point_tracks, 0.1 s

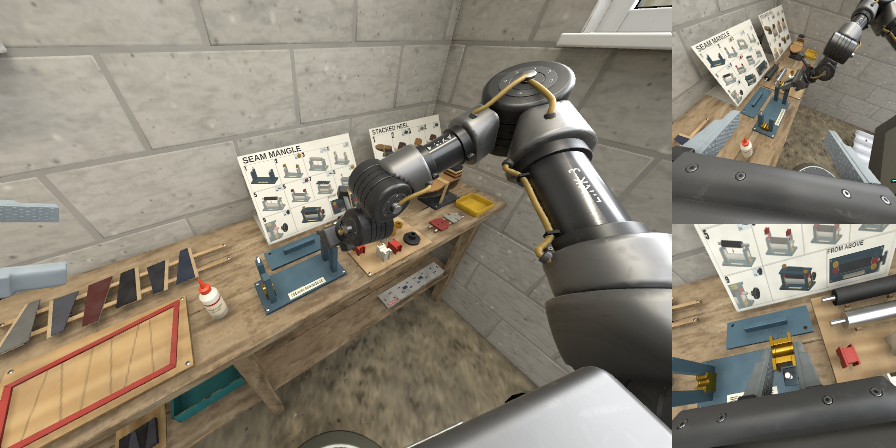R -18 31 611, -37 15 92, 85 -34 40, 25. L -298 16 228, 60 -1 80, 71 48 -52, 110. Base. Head -17 40. Camera 1377, 0 -76 -65
0: (346.8, 229.0, 0.501)
1: (321.0, 237.5, 0.602)
2: (335.3, 231.5, 0.620)
10: (-292.2, 253.0, 0.132)
11: (45.0, 278.0, 0.194)
12: (41.2, 210.1, 0.262)
base: (0.000, 0.000, 0.000)
head: (-0.297, 0.702)

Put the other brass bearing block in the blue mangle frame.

0: (347.0, 234.6, 0.511)
1: (325.5, 240.3, 0.616)
2: (331.8, 237.6, 0.624)
10: (-295.2, 253.8, 0.131)
11: (44.1, 278.6, 0.194)
12: (40.6, 210.3, 0.261)
head: (-0.299, 0.705)
